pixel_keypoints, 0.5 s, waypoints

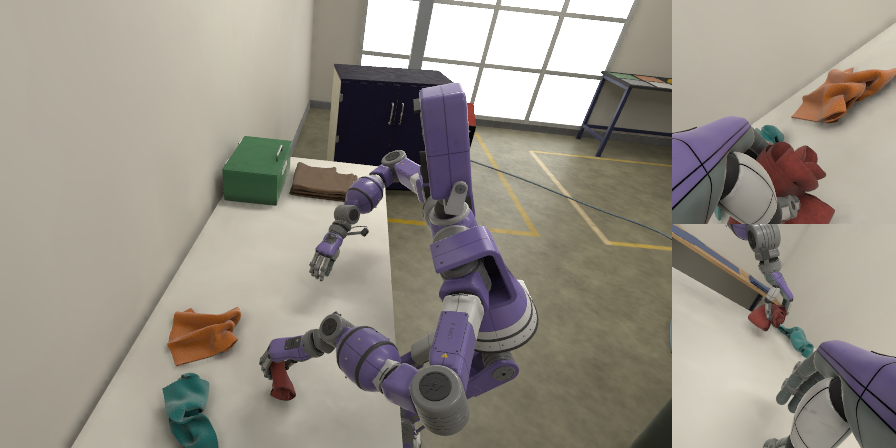R -40 169 1407, -25 94 25, -41 13 -90, 36, tips 15 21 124, 21 72 125, 4 72 125, -13 72 122. L -149 371 1085, -28 80 53, 96 27 11, 11, tips 17 -39 122, 20 -66 126, 3 -63 126, -13 -59 122. Base. Camera 991, 9 -83 -54

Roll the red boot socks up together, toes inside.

R496524500492570503482577497t500500500i499500500m500500500 L474669499454710494448706493t502473487i500522492m502513495r500501499 B500500500
